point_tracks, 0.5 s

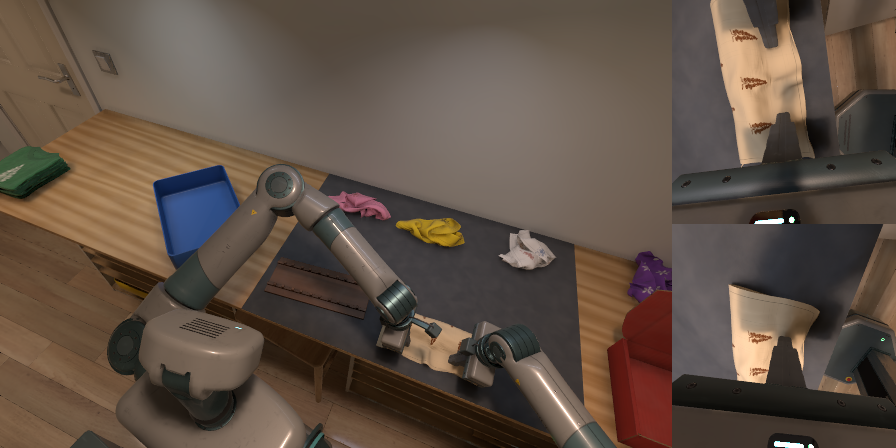R 304 349 918, -14 44 88, -40 79 -46, 0. L 183 309 949, 23 57 79, -40 79 -46, 0. Base. Camera 1820, 3 -67 -74
0: (477.1, 353.7, 0.812)
1: (454.8, 355.6, 0.923)
2: (452.9, 363.2, 0.913)
10: (400.0, 323.9, 0.854)
11: (403.0, 343.5, 0.944)
12: (405.3, 336.4, 0.953)
base: (0.000, 0.000, 0.000)

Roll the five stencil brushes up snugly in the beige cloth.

0: (478.3, 350.0, 0.818)
1: (456.1, 352.0, 0.930)
2: (452.9, 365.1, 0.913)
10: (400.0, 320.2, 0.863)
11: (401.3, 344.9, 0.945)
12: (405.2, 332.7, 0.963)
